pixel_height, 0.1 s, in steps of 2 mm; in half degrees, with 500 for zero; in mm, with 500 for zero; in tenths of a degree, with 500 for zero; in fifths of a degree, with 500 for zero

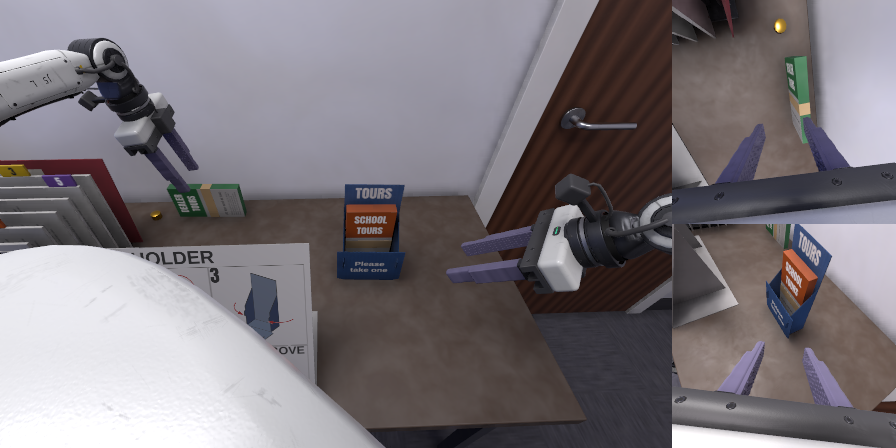R 219 415 323, -54 74 40, 59 0 81, 60. L -339 413 567, 16 98 14, -1 -14 99, 60. Base. Head 40 45. Camera 1343, 0 71 71, 100 0 0

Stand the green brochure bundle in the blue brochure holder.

R463261464500500500500 L173175456503498515500 B500500500
